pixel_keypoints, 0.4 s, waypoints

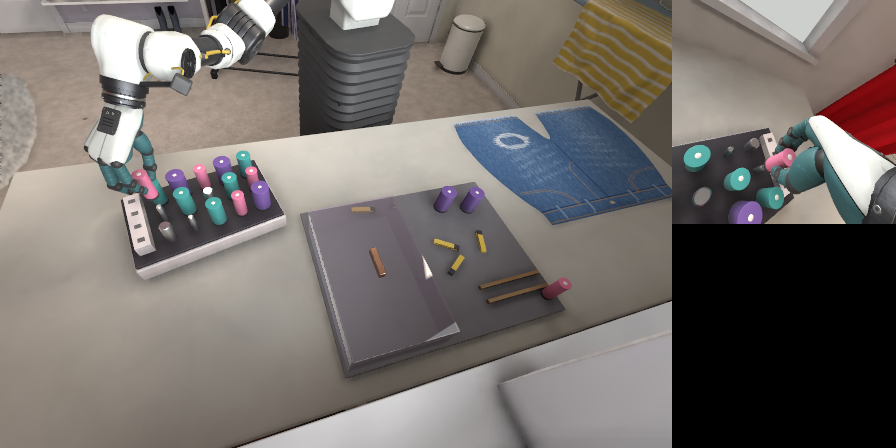R -358 -78 576, -8 58 81, -32 76 -57, 17, tips 15 29 124, 23 61 125, 5 62 125, -10 43 56, -22 42 50. Base. Camera 621, 8 -57 -82

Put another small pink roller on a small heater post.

R285381554319447537311459553t502518494i499492497m500491496r500500500l501499501 B500500500
